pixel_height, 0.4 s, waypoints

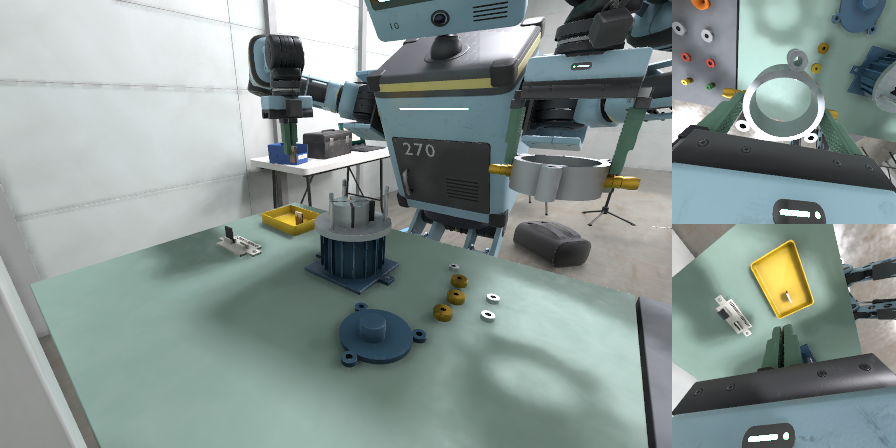R -113 100 767, 1 100 1, 83 -1 56, 4. L 293 68 405, -1 100 0, -76 0 65, 104. Base. Camera 311, 0 36 93, 100 1 0

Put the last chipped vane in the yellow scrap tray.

R280189094500469500496 L559157245500500500486 B500500500
